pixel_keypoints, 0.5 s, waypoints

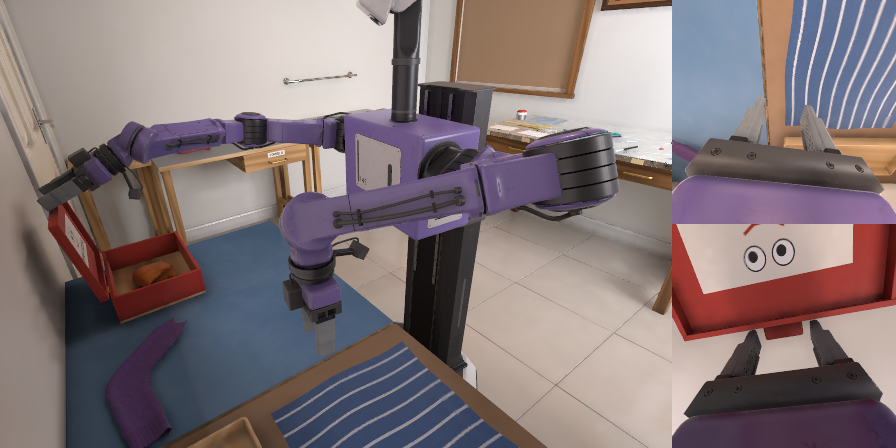R -596 -57 765, -75 60 -29, 56 35 -75, 70. L -29 184 610, 4 89 45, 41 39 -82, 50. Base. Camera 547, -4 -89 -45

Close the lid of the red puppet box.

R268411501214450495213467507 L477574500 B500500500
